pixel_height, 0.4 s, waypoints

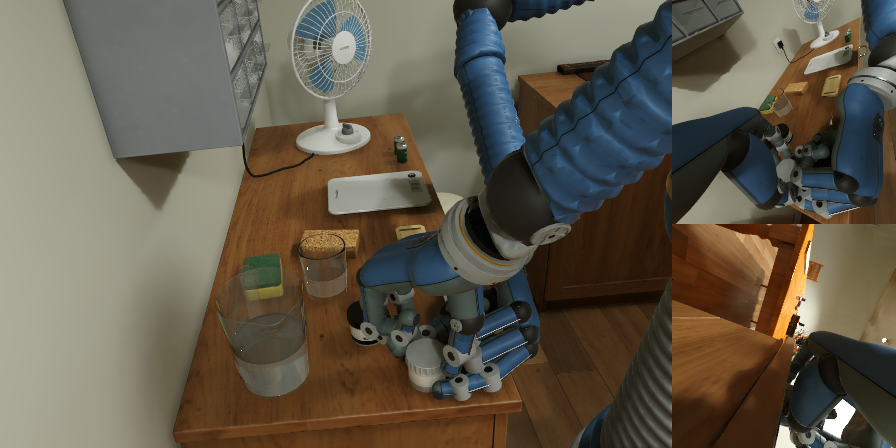R 79 562 559, -87 27 -41, 42 0 -91, 23, tips 27 41 198, 28 109 199, 11 72 101, -19 69 90. L 68 517 554, 0 100 0, 71 0 -71, 49, tips 26 -35 199, 43 -110 201, 11 -110 201, -18 -65 106. Camera 578, -5 50 87, 100 10 0

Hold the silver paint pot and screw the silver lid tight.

R432367017500500500485t502521495i503479494m500500500r500500500 L425348057500546500485t502481496i498508497m499506497r500500495
